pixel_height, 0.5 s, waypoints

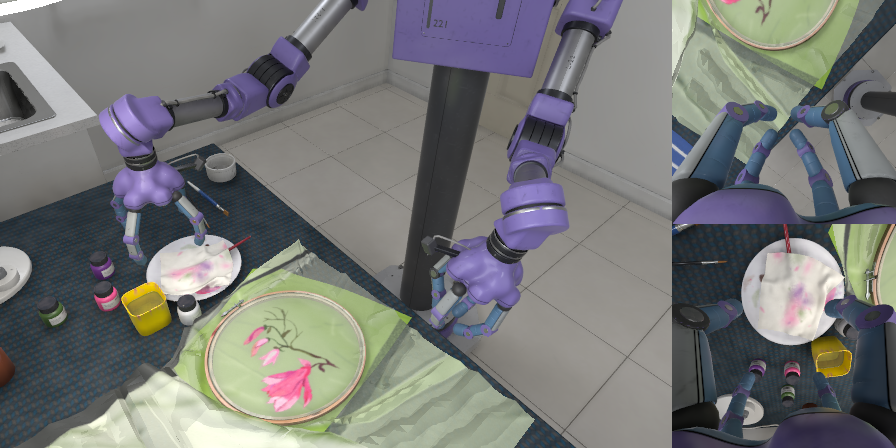R -374 707 783, -1 100 1, -26 1 -96, 152, tips 0 -86 179, 85 0 179, 0 86 179, -86 0 179. L 217 699 550, -29 96 4, -58 -21 79, 35, tips 0 27 179, 27 0 179, 0 -27 179, -26 0 179. Camera 844, 1 66 75, 100 -1 0

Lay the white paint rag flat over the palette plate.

R176234114513534502502t500499500i501500500m500501500r499500500 L449314144500500500501t500499500i500500500m500500500r500500500
